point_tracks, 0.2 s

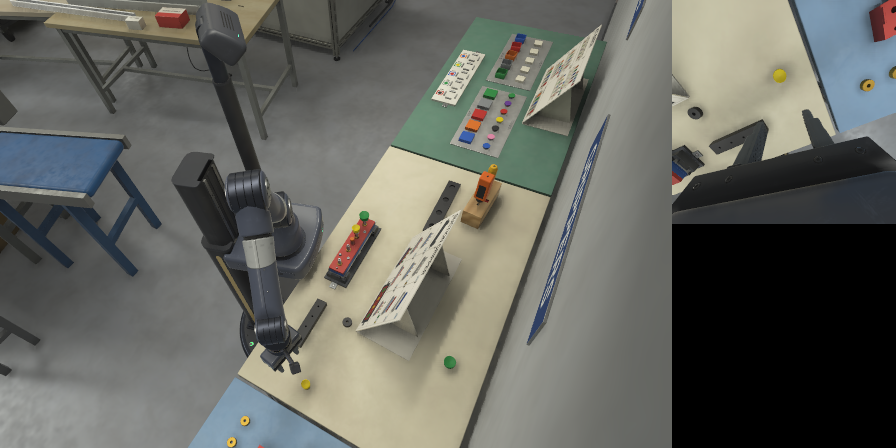R -137 386 1237, 9 58 81, -62 67 -41, 53. Base. Camera 1356, -9 -59 -81
0: (278.8, 343.4, 1.140)
1: (295.2, 348.4, 1.253)
2: (278.2, 368.8, 1.222)
base: (0.000, 0.000, 0.000)

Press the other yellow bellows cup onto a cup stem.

0: (289.3, 356.8, 1.150)
1: (303.8, 360.0, 1.264)
2: (288.8, 381.8, 1.231)
